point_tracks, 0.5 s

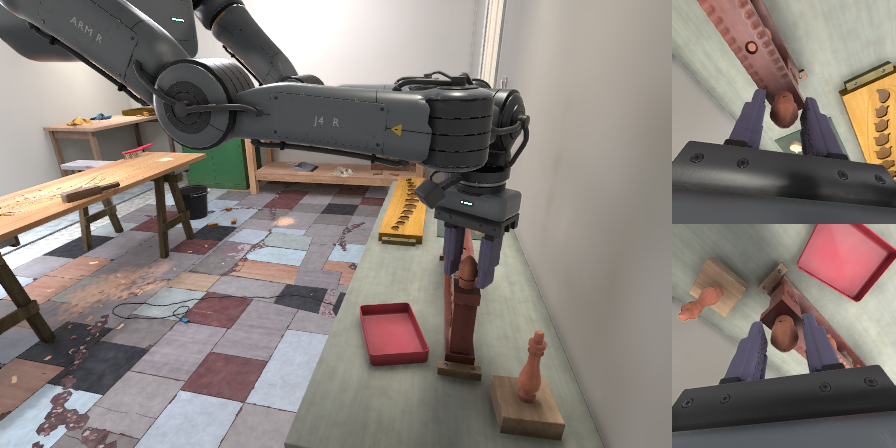R 187 66 549, 3 92 38, -67 -27 69, 40. L 263 -50 826, 2 92 39, -59 -30 75, 40. Base. Camera 1123, -3 -92 -38
0: (477.3, 188.2, 0.503)
1: (487.7, 277.6, 0.528)
2: (448.8, 262.5, 0.570)
10: (464.9, 142.5, 0.780)
11: (447.6, 195.8, 0.849)
12: (470.9, 202.9, 0.804)
base: (0.000, 0.000, 0.000)

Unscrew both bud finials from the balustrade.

0: (477.0, 188.2, 0.503)
1: (466.2, 280.3, 0.523)
2: (468.5, 259.9, 0.575)
10: (464.9, 142.3, 0.781)
11: (461.3, 195.0, 0.851)
12: (456.4, 203.5, 0.802)
